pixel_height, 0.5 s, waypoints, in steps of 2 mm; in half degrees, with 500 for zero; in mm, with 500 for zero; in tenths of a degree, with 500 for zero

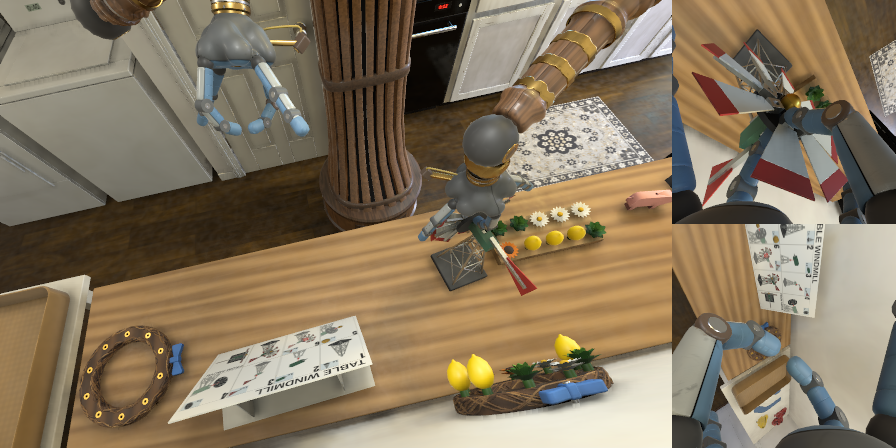R -200 404 404, -6 76 -64, -60 -54 -59, 17, tips 0 -19 163, 146 0 158, 0 18 163, -146 0 157. L 275 678 368, 21 97 6, -35 2 94, 11, tips 0 14 177, 134 0 167, 0 -16 177, -134 0 167. Base. Camera 1754, -8 88 46, 100 9 0

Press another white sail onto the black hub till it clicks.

R244132675500500500501t500500500i500500500m500500499r500500500 L478210539486500539489t500462468i484500508m499552447r516500508 B500500500
